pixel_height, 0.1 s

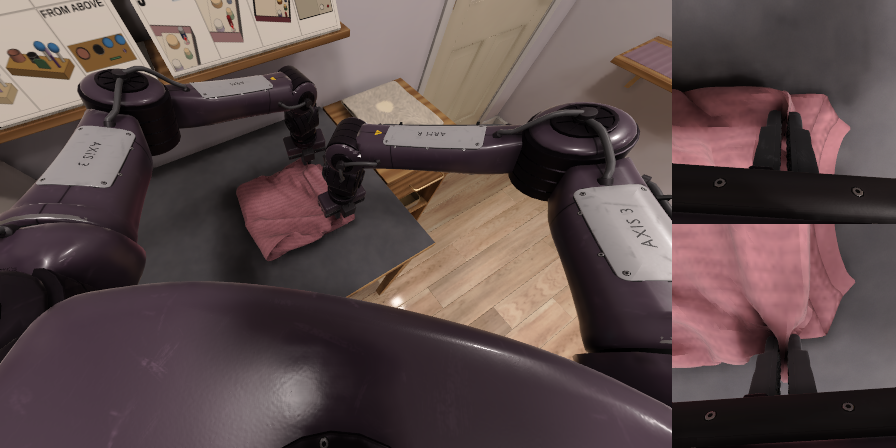R 10 584 343, -4 99 14, 89 -3 46, 6. L -95 586 542, -6 96 26, 95 -2 33, 5. Base. Head 11 62. Camera 656, 0 88 47, 100 0 0

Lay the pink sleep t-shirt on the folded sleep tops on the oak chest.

R340212067501500500499 L307160066500500500499 B500500500
